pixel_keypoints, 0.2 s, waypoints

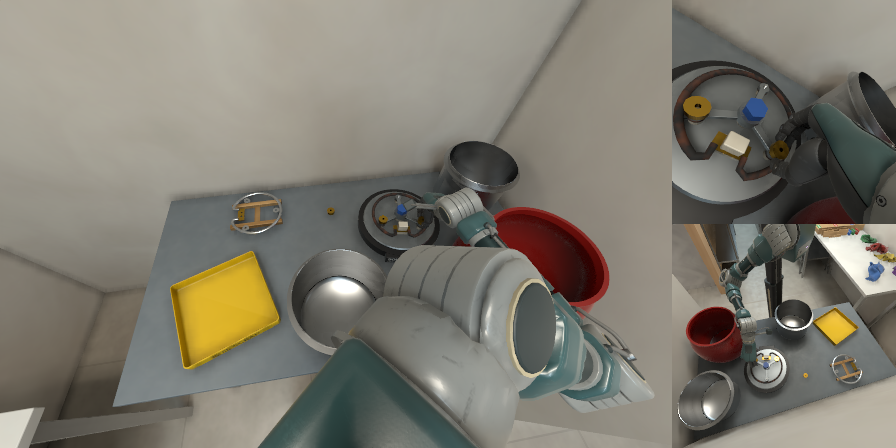R 270 -13 767, 1 56 83, 11 -82 56, 24, tips 16 28 124, 24 67 125, 6 66 125, -10 41 58, -22 40 53. Base. Head -48 56. Camera 734, 0 -56 -83

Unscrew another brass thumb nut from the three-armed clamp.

R598454501583502499588484502t500497500i500504500m500503500r500500499l500500500 B500500500 E500500
